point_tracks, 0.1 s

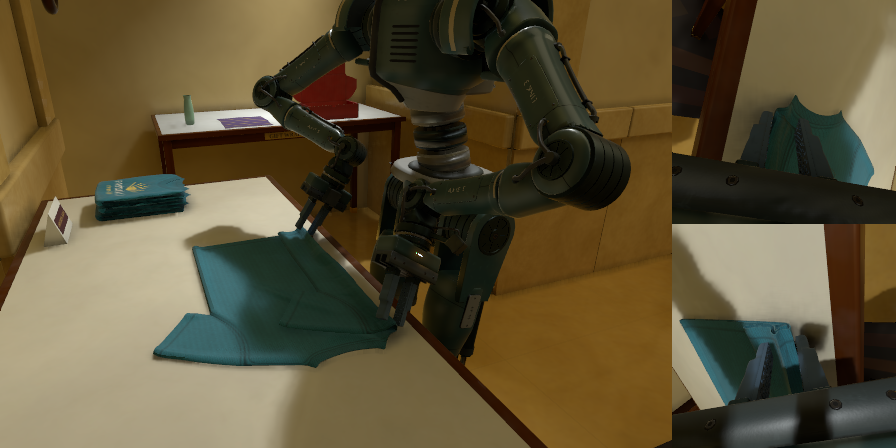R -71 7 1168, -51 85 12, 77 39 51, 26. L 91 149 794, -31 92 -25, -77 -40 -51, 26. Base. Camera 465, -1 -93 -37
0: (330.6, 182.7, 1.154)
1: (297.5, 222.0, 1.156)
2: (312.9, 229.4, 1.180)
10: (410.1, 246.1, 0.825)
11: (380.3, 310.1, 0.783)
12: (400.2, 318.6, 0.806)
base: (0.000, 0.000, 0.000)

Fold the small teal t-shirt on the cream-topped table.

0: (331.7, 179.3, 1.151)
1: (301.2, 220.6, 1.159)
2: (317.1, 226.8, 1.182)
10: (413.4, 242.5, 0.824)
11: (386.2, 308.2, 0.785)
12: (406.7, 315.3, 0.808)
